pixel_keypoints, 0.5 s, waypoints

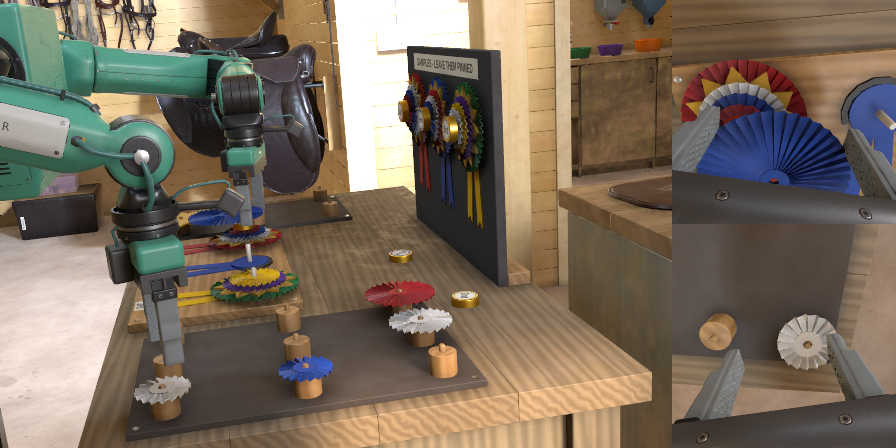R -186 127 863, 9 97 24, 40 19 -90, 70. L -150 -23 1435, 8 97 25, -10 25 -96, 104. Base. Camera 1281, -8 -97 -24

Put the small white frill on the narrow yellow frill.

R306553476315692477331737475 L429397430431514430443489432 B500500500
